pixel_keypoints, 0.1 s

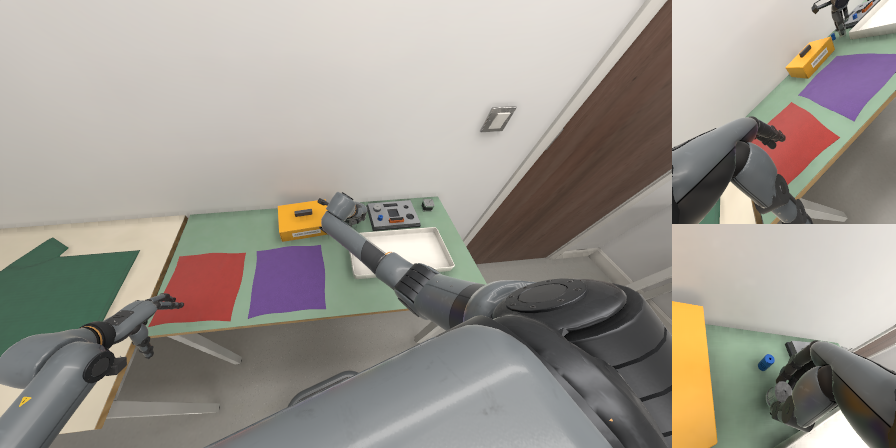R 69 -8 908, 0 63 77, 62 -61 50, 21, tips 17 27 123, 25 66 125, 6 64 124, -13 40 58. L -443 263 573, 0 64 77, -8 76 -64, 96, tips 17 13 122, 29 -106 123, 6 -107 125, -13 -41 67. Base. Camera 739, 0 -63 -78

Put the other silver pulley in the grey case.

R525454475521490481524484474t501512497i499492498m500494498r500500499 L294628499t500500500m500500500r500500500 B500500500
